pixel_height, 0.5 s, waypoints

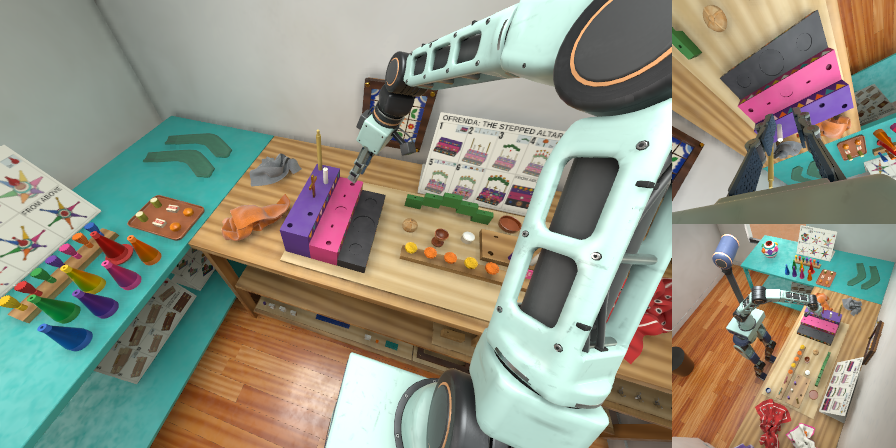R 61 475 556, -26 95 16, -54 0 -84, 32. Base. Camera 751, 0 79 62, 100 0 0

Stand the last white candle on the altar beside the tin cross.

R415187259499566499500 B500500500
